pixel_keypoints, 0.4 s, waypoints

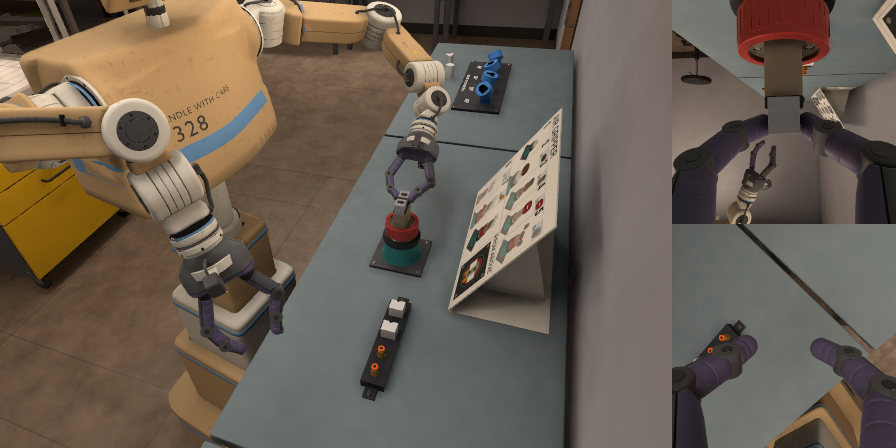R -109 152 651, 39 84 37, -89 45 -8, 39, tips 0 -28 146, 0 28 147. L 146 -62 1018, -31 90 -31, 92 21 -33, 15, tips 0 17 144, 0 -15 145. Base. Camera 780, -7 -76 -64

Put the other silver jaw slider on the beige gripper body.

R377559500440647500399680500i500500500 L581370487581446486555440495t500511501i500488501 B500500501
